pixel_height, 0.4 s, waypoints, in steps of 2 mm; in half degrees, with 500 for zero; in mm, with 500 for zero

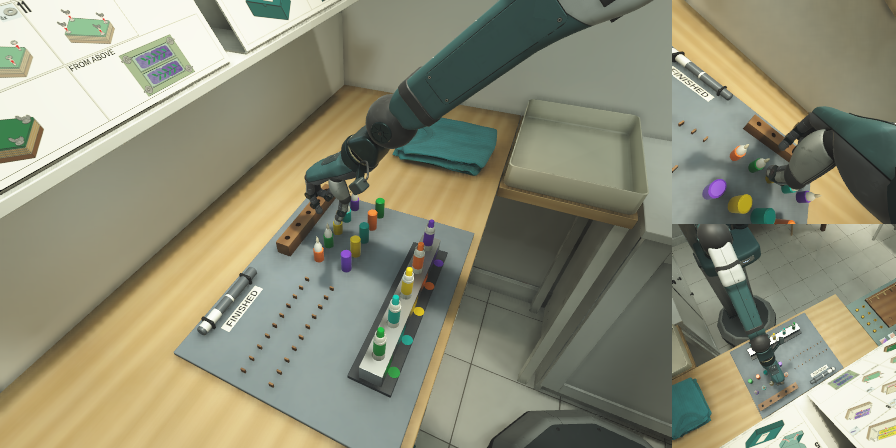R -32 483 551, 1 100 0, -85 1 53, 16, tips 15 25 124, 15 69 125, 6 44 74. Camera 1383, -3 68 73, 100 4 0

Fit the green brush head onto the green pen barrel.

R327230424500500501500t500500500i500500500m500500499
